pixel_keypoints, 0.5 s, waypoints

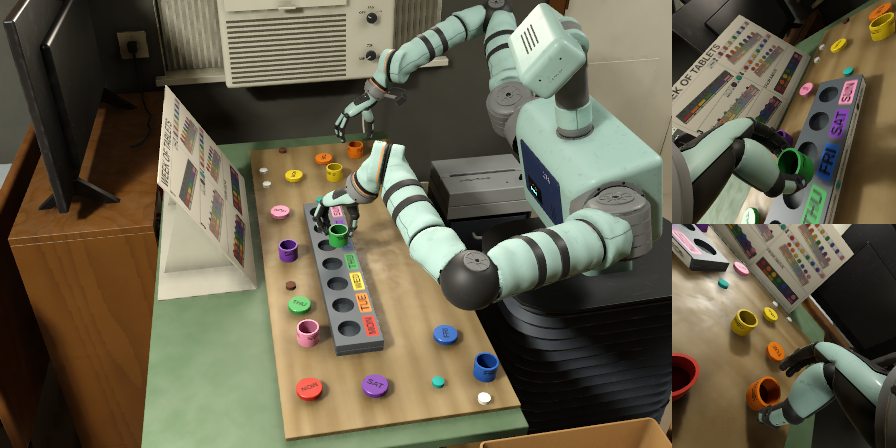R 51 -222 1718, 1 82 57, -99 10 -13, 54, tips 12 6 105, 18 73 106, 4 73 105. L 4 11 1345, 1 81 58, 94 19 -29, 32, tips 13 -16 105, 18 -60 106, 4 -60 105. Base. Camera 871, -1 -82 -57

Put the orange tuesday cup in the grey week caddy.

R519303500534367500503370500t500500500i500500500m500500500 L496455480505535483487530478t501483496i499510497m500506498 B500500500
